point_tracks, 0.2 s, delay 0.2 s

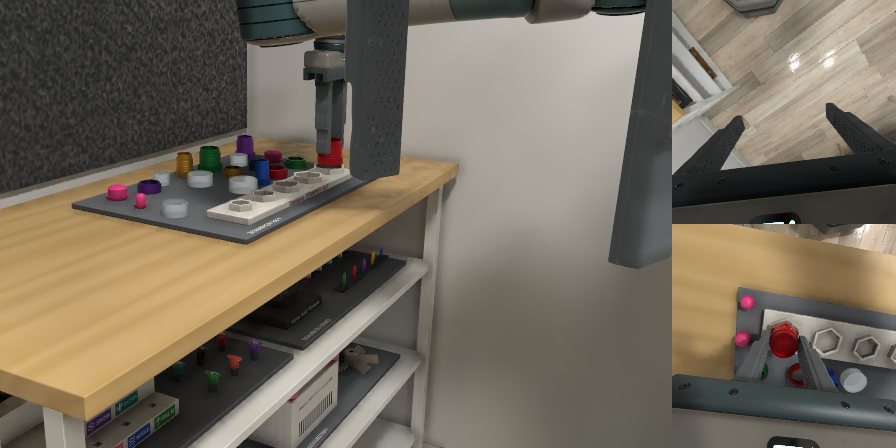R -10 -142 1347, -3 95 30, -43 26 -86, 42. L 62 -17 307, -3 95 30, 62 26 -74, 128. Base. Camera 341, 3 -95 -30
0: (331.1, 75.4, 1.310)
1: (336.7, 140.5, 1.374)
2: (321.4, 146.5, 1.320)
10: (517.4, -141.4, 0.271)
11: (656.1, 229.6, 0.252)
12: (368.6, 148.9, 0.362)
base: (0.000, 0.000, 0.000)

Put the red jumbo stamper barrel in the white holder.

0: (331.3, 78.8, 1.313)
1: (335.3, 144.2, 1.371)
2: (322.2, 149.1, 1.326)
10: (517.8, -141.3, 0.271)
11: (656.0, 230.0, 0.252)
12: (368.6, 148.8, 0.362)
